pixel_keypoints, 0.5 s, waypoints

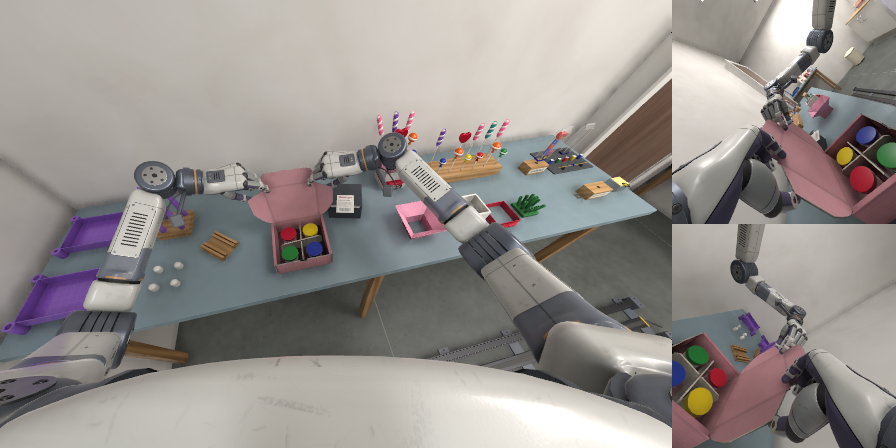R -47 -115 656, -55 30 78, -82 -4 -57, 30, tips 13 15 124, 15 77 125, 6 43 75, -10 40 66, -22 39 60. L -221 -83 633, 42 20 88, -87 37 33, 31, tips 13 -15 124, 15 -78 125, 7 -43 74, -10 -40 66, -21 -39 60. Base. Head 0 54. Camera 668, 0 -59 -81

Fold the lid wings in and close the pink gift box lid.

R501417478484452477473440498t503501501i499501500m500500500r500500500l500500500 L393442482423467485431450502t503499500i500500500m500500500r499500500l500500500 B500500500 E501500
